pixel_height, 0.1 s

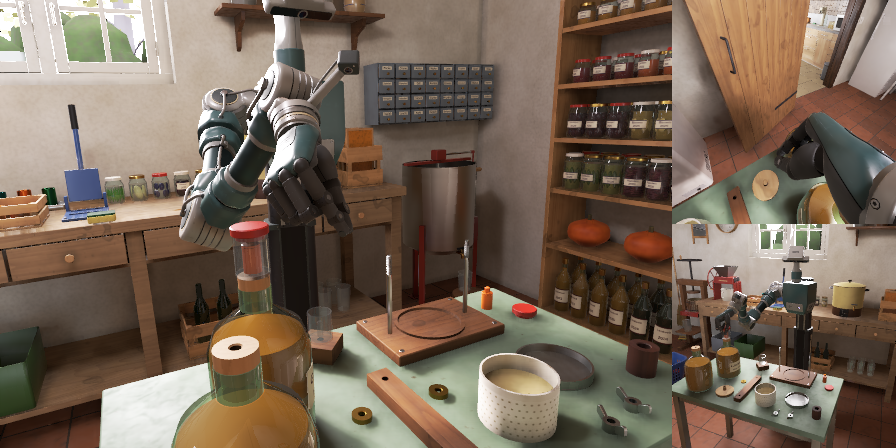R 1 123 500, 49 84 -24, -42 -1 -91, 0, tips 15 40 124, 16 53 126, 6 43 75, -10 40 66, -21 39 59. Base. Camera 455, -1 24 97, 100 4 0

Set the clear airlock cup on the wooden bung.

R340223332t503523490i505475488m500500497r500500497l501500497 B480547492
